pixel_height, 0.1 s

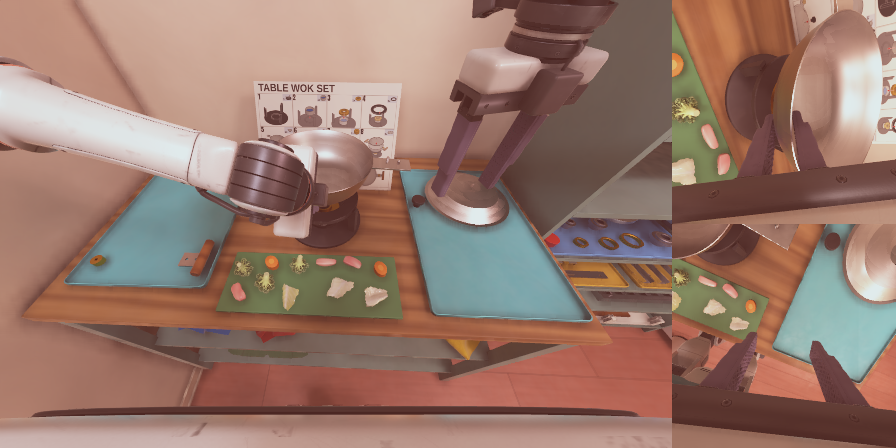R 200 225 273, 0 100 0, 97 0 22, 74. L -48 333 344, 7 75 66, 10 -67 74, 23. Base. Head 0 50. Camera 494, 0 77 64, 100 0 0

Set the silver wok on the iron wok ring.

R464182268 L313201156505501500477 B500500500
